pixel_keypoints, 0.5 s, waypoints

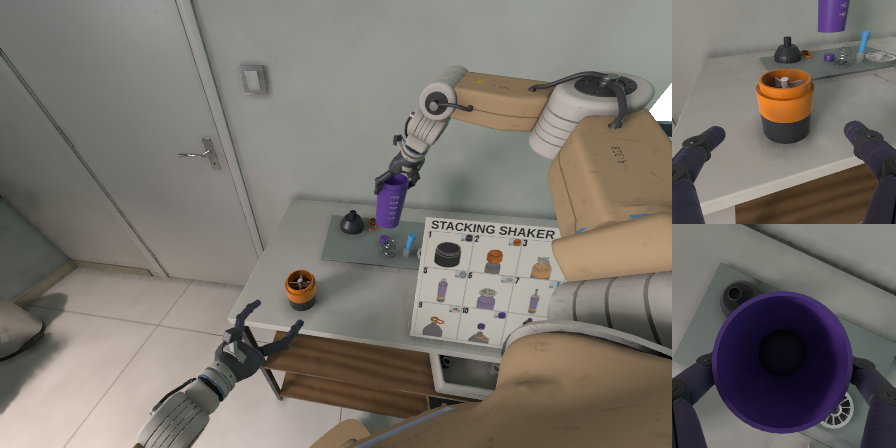R 176 -109 692, -10 45 89, 97 -17 19, 84, tips 0 -52 146, 0 48 146. L -140 213 525, 40 -37 84, 91 26 -32, 104, tips 0 61 146, 0 -60 147. Base. Head -33 39. Camera 576, 0 -78 -63

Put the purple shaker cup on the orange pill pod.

R556415365525466371553455391t500527497i500460492 L399697488463648487417615492t500500500i500500500
